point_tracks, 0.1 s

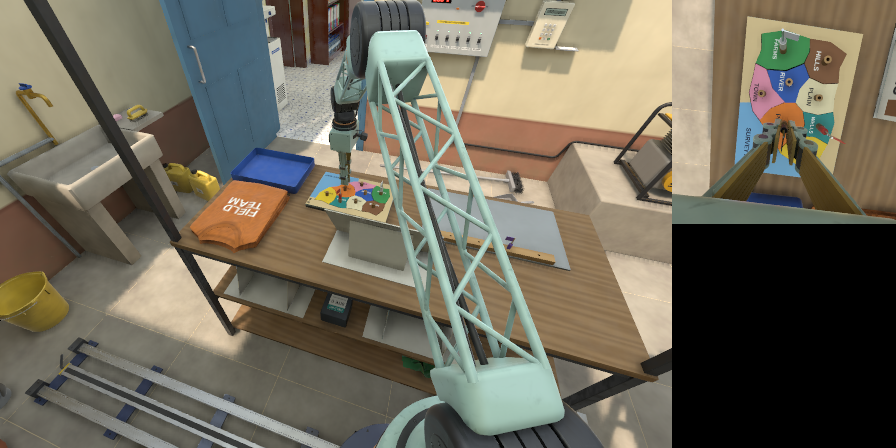R 40 -194 1233, 3 71 71, -33 67 -66, 11. Base. Camera 826, 0 -70 -71
0: (344.1, 153.0, 1.148)
1: (345.5, 175.6, 1.244)
2: (343.3, 179.8, 1.223)
base: (0.000, 0.000, 0.000)

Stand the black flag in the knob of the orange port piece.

0: (344.0, 155.2, 1.154)
1: (345.1, 178.2, 1.245)
2: (343.7, 180.9, 1.232)
